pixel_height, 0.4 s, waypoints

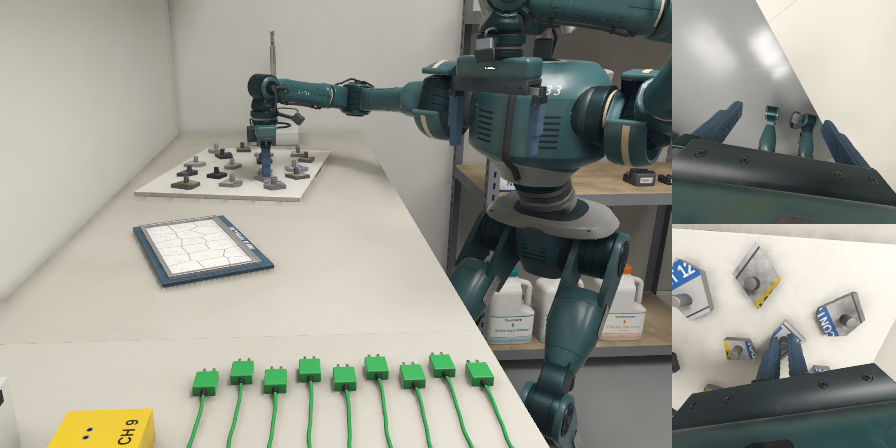R -176 356 1498, 0 100 0, 16 0 -99, 11. L 228 165 877, 0 100 0, -75 0 66, 110. Base. Camera 391, 0 31 95, 100 0 0

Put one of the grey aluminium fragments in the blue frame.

R265167044500500500489 B500500500
